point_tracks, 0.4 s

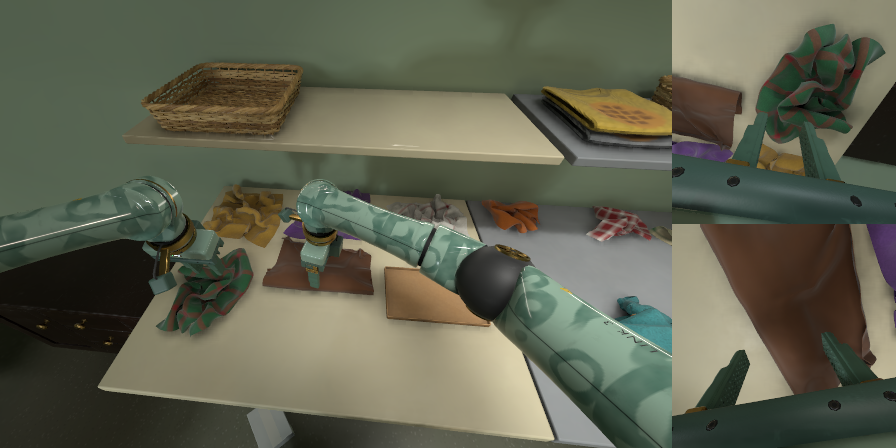R -35 101 622, -3 66 75, 28 -71 64, 81. L -264 91 543, 2 55 84, -100 -7 7, 37. Base. Head 6 46. Camera 1406, 0 -70 -72
0: (319.5, 233.5, 0.533)
1: (313.1, 284.0, 0.590)
2: (326.7, 249.2, 0.655)
10: (177.0, 238.0, 0.443)
11: (194.2, 265.8, 0.545)
12: (220.6, 267.9, 0.542)
base: (0.000, 0.000, 0.000)
head: (0.098, 0.800)

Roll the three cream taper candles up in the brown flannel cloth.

0: (313.8, 233.3, 0.532)
1: (312.1, 287.8, 0.581)
2: (320.0, 248.9, 0.656)
10: (161.7, 239.0, 0.427)
11: (181.0, 269.4, 0.527)
12: (209.6, 271.7, 0.523)
